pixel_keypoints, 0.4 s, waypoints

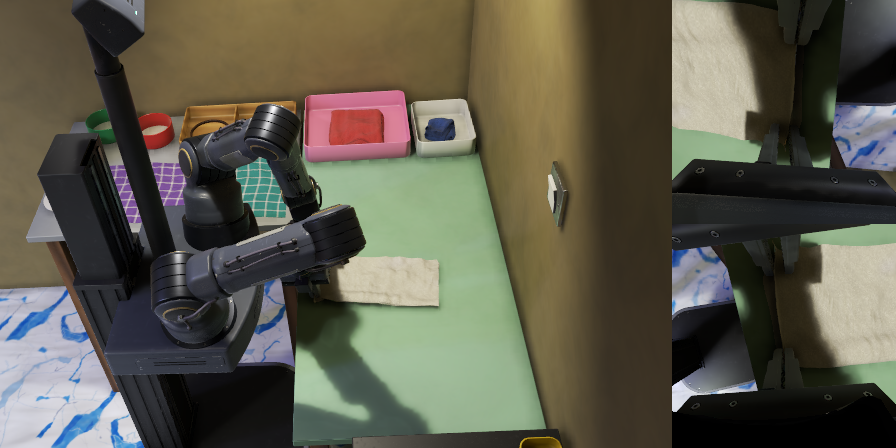R -51 164 1811, 22 55 80, 97 -7 -21, 2. L -36 87 1893, 23 73 64, -97 10 24, 13. Base. Camera 1368, -6 -73 -68

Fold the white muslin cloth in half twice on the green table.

R465565497472603498483602497 L473498500478552501493549500 B500500500
